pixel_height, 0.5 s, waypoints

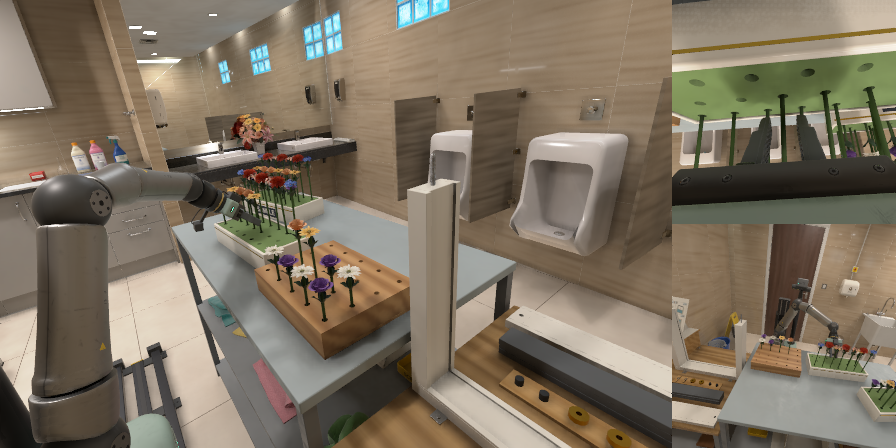R -292 324 953, 58 67 47, -63 0 78, 28. Base. Camera 566, -4 35 93, 99 10 0

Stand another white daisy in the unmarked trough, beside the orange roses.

R243236261502503497500
